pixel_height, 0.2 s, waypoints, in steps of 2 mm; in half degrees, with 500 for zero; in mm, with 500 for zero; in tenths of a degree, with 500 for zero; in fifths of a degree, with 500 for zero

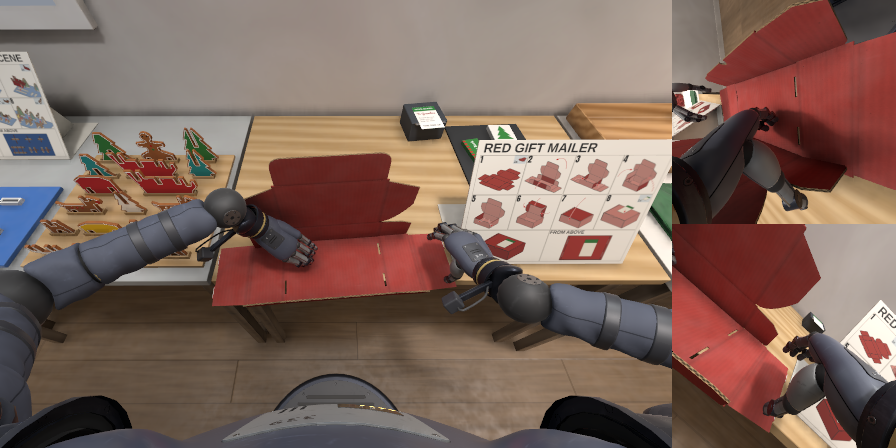R 239 579 308, -5 95 31, -24 -31 92, 87, tips 16 -3 124, 21 98 125, 4 100 125, -12 99 122, -28 100 105. L -125 614 364, 4 82 58, -75 -36 55, 96, tips 14 20 118, 16 -116 117, 4 -116 120, -12 -111 119, -28 -109 99. Base. Head 0 56. Camera 1449, 0 82 57, 100 0 0

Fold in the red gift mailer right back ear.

R430239431490510491488t499505500i500495500m500494500r500490500l501494503 L285244413502501504500t502499500i505499500m500500500r500499500 B500500500
